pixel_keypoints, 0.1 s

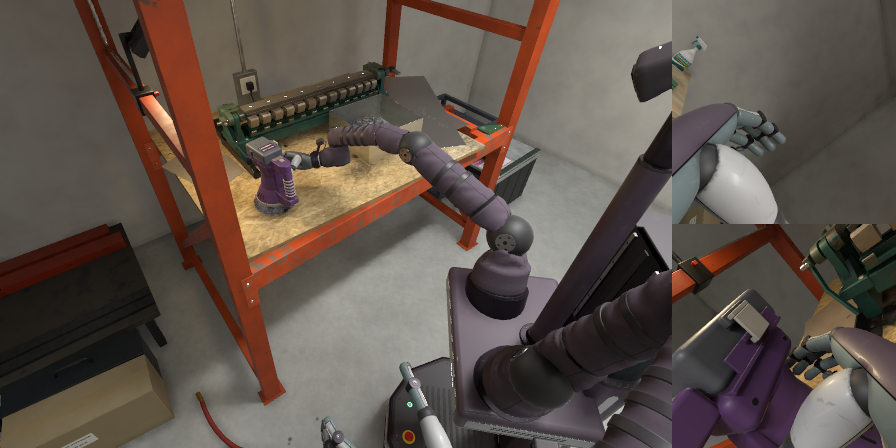R -223 -181 1345, -72 59 -37, -68 -49 54, 114, tips 15 -25 137, 21 109 141, 4 110 140, -13 110 136, -28 111 118. L 47 228 498, -60 -60 53, 79 -35 51, 114, tips 15 24 137, 21 -109 141, 4 -109 141, -13 -110 136, -28 -111 118. Camera 922, -1 -73 -68

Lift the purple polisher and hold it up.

R462396500448435500426411500t500502501i500497500m500497500r500497500l500498501 L602874500569715500494804500
